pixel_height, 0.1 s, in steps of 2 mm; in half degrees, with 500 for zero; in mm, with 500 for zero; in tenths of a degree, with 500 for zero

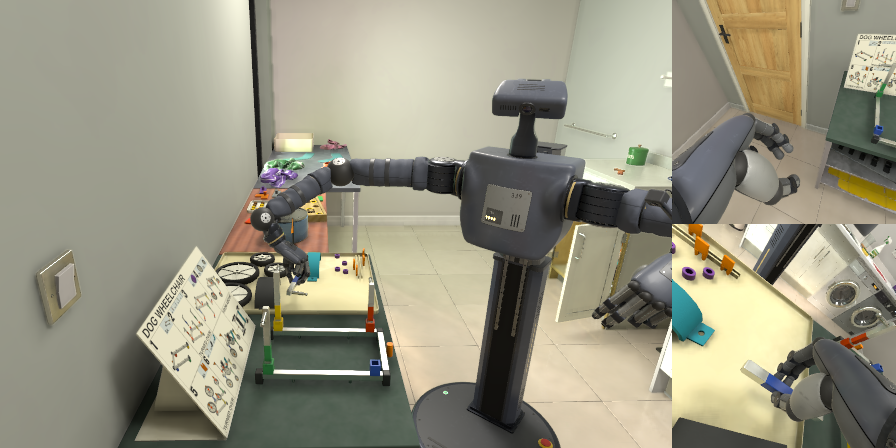R -122 651 1252, -4 100 -5, 99 4 -14, 9, tips 15 35 124, 24 60 125, 6 59 125, -10 42 56, -22 42 51. L 472 396 655, -34 87 36, 72 0 69, 28, tips 15 -25 125, 24 -69 126, 6 -68 125, -10 -40 66, -21 -39 59. Base. Camera 1523, 0 35 94, 100 -1 0

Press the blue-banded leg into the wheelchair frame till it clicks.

R301279443487503510491t502520493i499490497m499490496r500500500l500500500 L608311563500500500501t500500500i500500500m500500500r500500499l500500500 B500500500
